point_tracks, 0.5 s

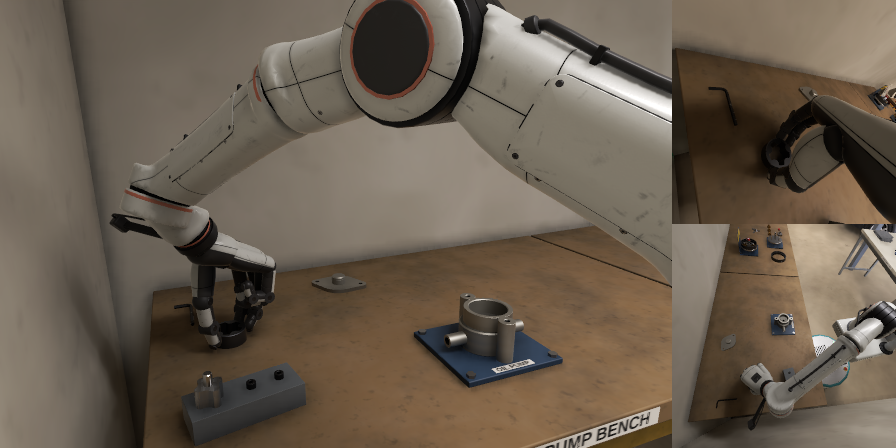R -180 176 798, 2 96 26, 48 -24 84, 51, tips 21 24 177, 34 98 178, 9 95 178, -14 57 89, -30 56 81. Base. Camera 399, -3 -97 -26
0: (225.3, 259.1, 0.766)
1: (216.8, 333.6, 0.768)
2: (244.4, 316.1, 0.828)
3: (0.021, 0.024, 0.177)
4: (0.034, 0.098, 0.178)
5: (0.009, 0.095, 0.178)
6: (-0.014, 0.057, 0.089)
7: (-0.030, 0.056, 0.081)
base: (0.000, 0.000, 0.000)

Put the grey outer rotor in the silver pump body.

0: (227.8, 254.8, 0.764)
1: (222.4, 327.7, 0.772)
2: (244.1, 313.9, 0.820)
3: (0.022, 0.042, 0.174)
4: (0.032, 0.089, 0.176)
5: (0.009, 0.086, 0.175)
6: (-0.014, 0.058, 0.083)
7: (-0.030, 0.058, 0.075)
